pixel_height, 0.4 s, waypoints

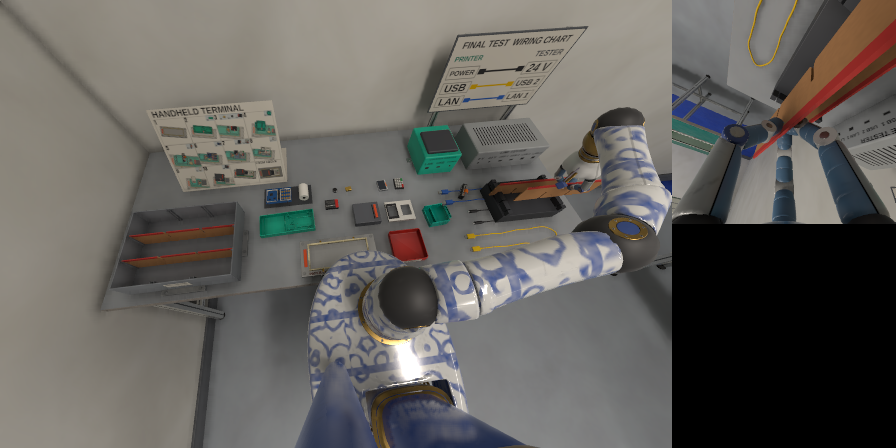R 725 586 440, 42 90 5, -11 -1 99, 0, tips 0 -9 146, 5 4 146, -5 4 146. Base. Head -7 63. Camera 787, 0 89 45, 100 0 0

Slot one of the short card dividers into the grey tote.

R527181223500484501532t500525484i470482471m528483474 B500500500 E500500
